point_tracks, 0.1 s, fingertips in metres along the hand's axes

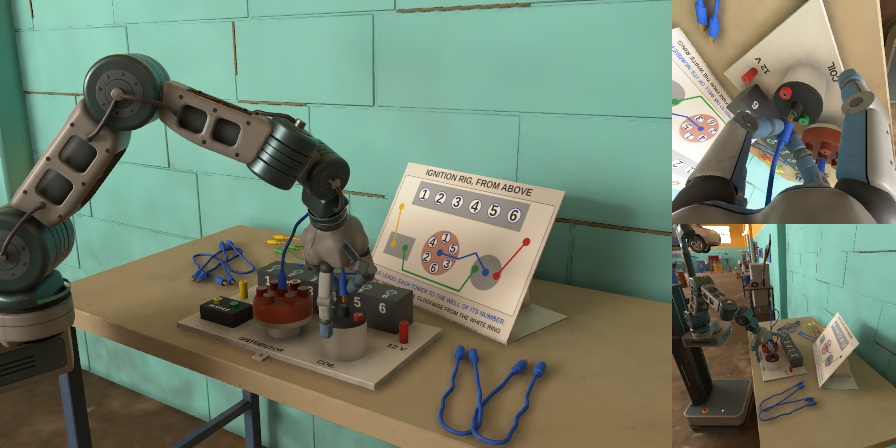R 13 103 1124, 15 70 70, -94 -11 31, 9, tips 0 -14 156, 98 0 156, 0 15 157, -98 0 156. Base. Camera 529, -2 -96 -27
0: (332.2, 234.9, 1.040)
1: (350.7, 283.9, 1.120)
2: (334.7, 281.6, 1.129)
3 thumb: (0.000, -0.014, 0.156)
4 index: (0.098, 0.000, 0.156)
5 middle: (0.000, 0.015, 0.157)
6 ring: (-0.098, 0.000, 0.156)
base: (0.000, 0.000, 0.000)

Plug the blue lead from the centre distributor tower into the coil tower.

0: (331.9, 240.1, 1.038)
1: (347.8, 287.2, 1.121)
2: (336.8, 285.4, 1.127)
3 thumb: (0.000, 0.004, 0.147)
4 index: (0.098, 0.000, 0.155)
5 middle: (0.000, -0.014, 0.139)
6 ring: (-0.098, 0.000, 0.155)
